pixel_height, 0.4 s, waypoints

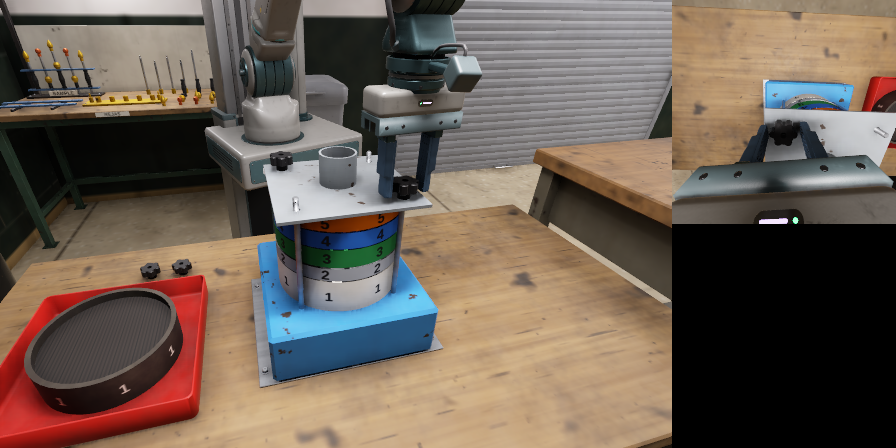R 90 188 434, 0 100 0, -93 0 -37, 45. Base. Camera 461, 0 50 87, 100 -1 0

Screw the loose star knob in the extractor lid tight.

R404183272500392501500 B500500500
